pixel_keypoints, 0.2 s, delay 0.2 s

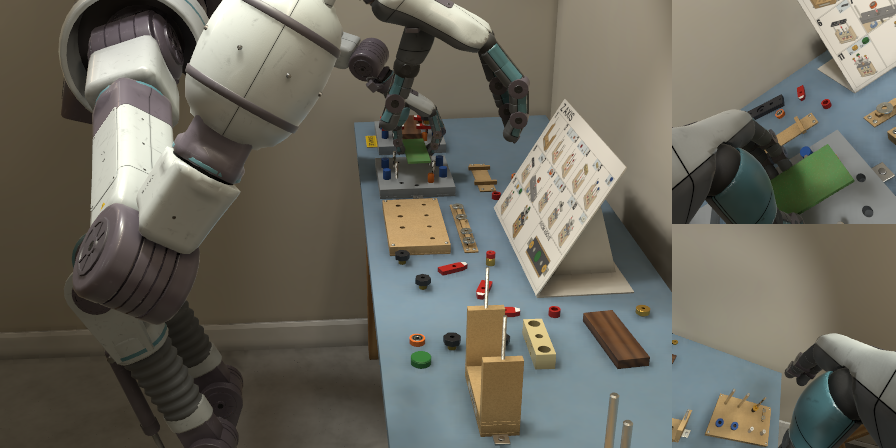R 132 -122 1063, 4 90 43, 97 7 -24, 119, tips 21 -14 152, 30 130 154, 6 130 155. L 202 -194 2304, 3 91 42, -100 3 -1, 51, tips 22 -21 153, 33 -93 154, 9 -92 154. Base. Camera 1696, -3 -91 -42

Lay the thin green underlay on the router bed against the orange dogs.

R612188500t500500500i500500500m500500500 L577321500566390500588389499t501488498i499507499m500507498 B500500500
